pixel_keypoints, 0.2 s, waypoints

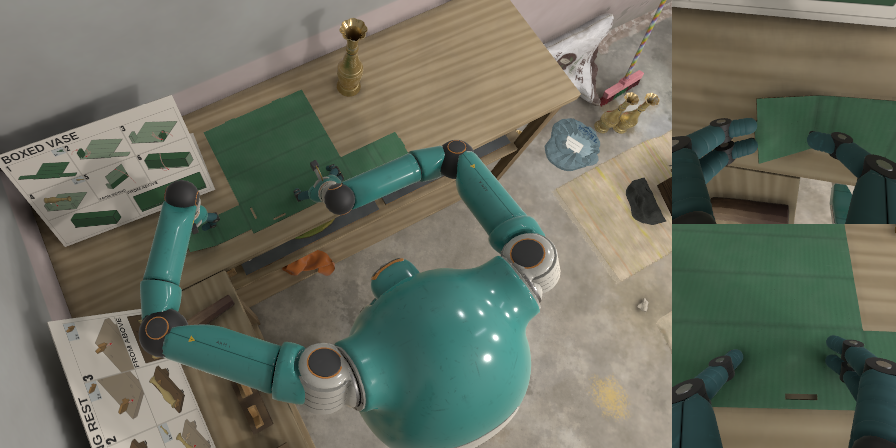R -60 -117 1405, -29 -25 92, 85 -51 13, 92, tips 0 -55 145, 12 54 147, -12 55 146. L -372 25 1327, -15 37 92, 87 -39 30, 49, tips 0 32 130, 12 -34 132, -12 -34 132. Base. Camera 1325, 3 -30 -95

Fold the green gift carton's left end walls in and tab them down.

R489450507460454507496422507t500495499i500500499m500498500 L367474500374499496356510495t500500500i500508498m500508498 B501500500
